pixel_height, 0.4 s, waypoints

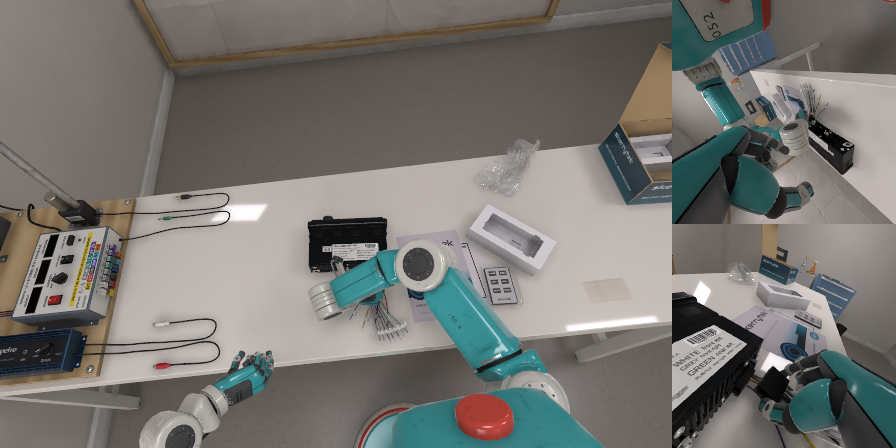R 24 775 284, 6 86 51, 100 -3 -7, 14, tips 10 17 82, 10 52 83, 4 29 43, -7 28 39, -14 27 35. L -175 611 104, -6 55 83, -99 -11 0, 20, tips 10 -10 82, 10 -52 83, 4 -29 49, -7 -26 44, -14 -26 40. Camera 808, -6 87 49, 100 7 0

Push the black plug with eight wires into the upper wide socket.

R371280033499500500487t500508498i501492499m500500499r500500499l500500500 L254355197500500500501t500500500i500499500m500500500r500500500l500500499
